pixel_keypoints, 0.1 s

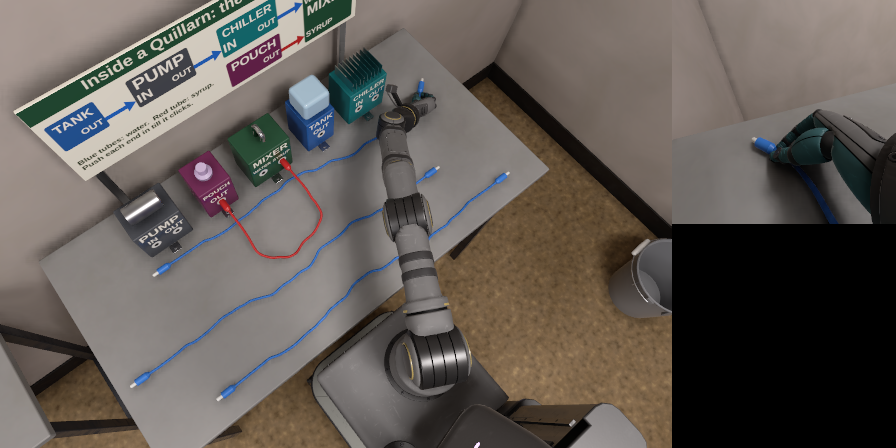R 225 -350 1342, -6 -55 83, 100 -6 4, 0, tips 14 35 106, 13 51 105, 5 37 61. Base. Camera 1139, 2 -35 -94

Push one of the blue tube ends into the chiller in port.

R592327493578305494585304494t499511497i501491497m500500498 B500500500
